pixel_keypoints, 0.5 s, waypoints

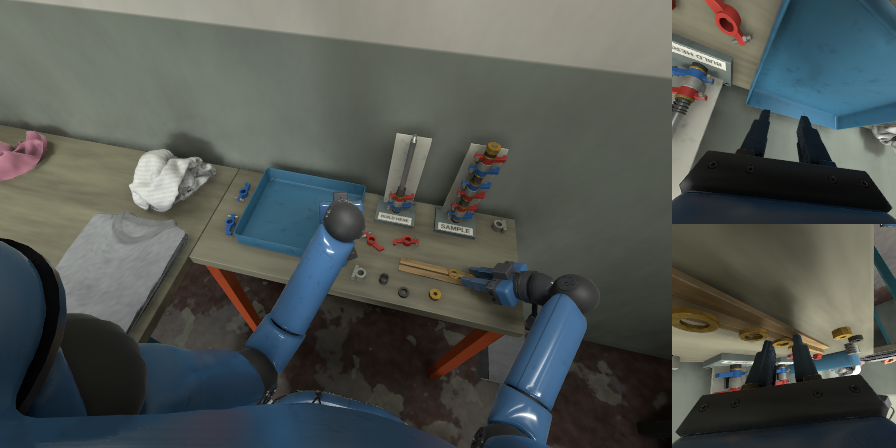R 339 133 796, -50 0 86, -70 59 -41, 26. L 7 -43 807, -4 -18 98, -100 5 -3, 39. Base. Camera 756, 0 -57 -82

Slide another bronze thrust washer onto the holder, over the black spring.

R666487340631475372618483384 L504484500 B500500500
